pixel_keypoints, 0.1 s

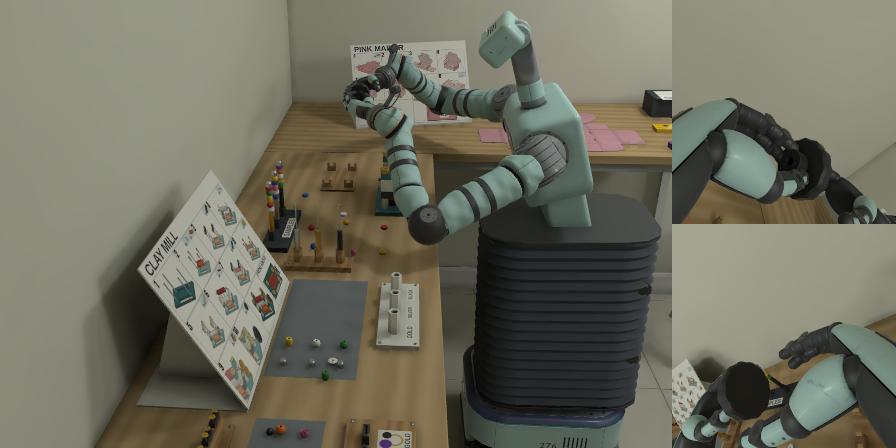R 72 -360 1950, -11 51 -85, -96 17 23, 72, tips 13 -3 105, 20 82 106, 5 81 105. L 65 -341 1897, 9 -52 85, 99 0 -11, 15, tips 13 -28 104, 19 -56 105, 5 -55 104. Base. Camera 783, -2 -90 -43

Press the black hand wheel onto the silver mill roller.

R526281492537296491508307489t500504500i500497500m500496500 L520334500527308501520308500t501488496i499506499m501506499 B500500500
